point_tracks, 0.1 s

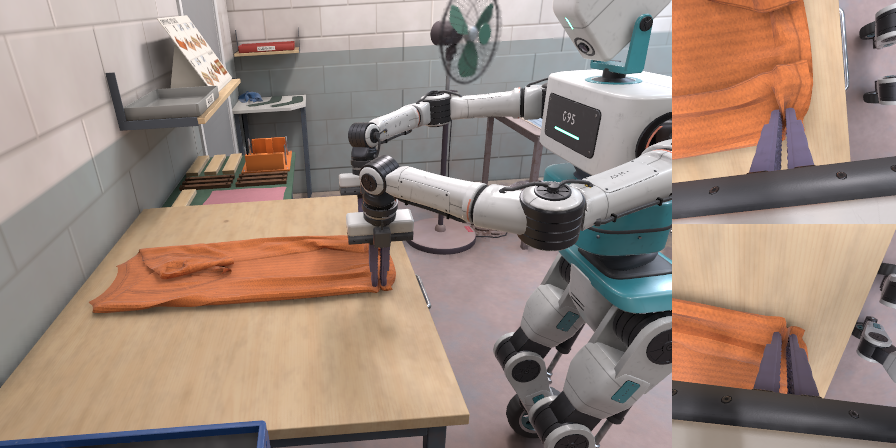R 81 36 1189, 5 96 26, 100 -6 3, 8. L 93 120 1010, 4 81 58, 100 -7 3, 7. Base. Camera 694, -5 -90 -43
0: (365.0, 190.8, 1.157)
1: (361.3, 237.3, 1.188)
2: (372.3, 236.5, 1.189)
10: (378.4, 234.1, 0.941)
11: (384.1, 277.8, 1.011)
12: (371.5, 278.8, 1.010)
base: (0.000, 0.000, 0.000)

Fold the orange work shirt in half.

0: (363.2, 193.2, 1.159)
1: (360.1, 239.4, 1.191)
2: (369.7, 238.7, 1.192)
10: (375.8, 236.7, 0.942)
11: (381.0, 280.2, 1.012)
12: (369.9, 281.1, 1.011)
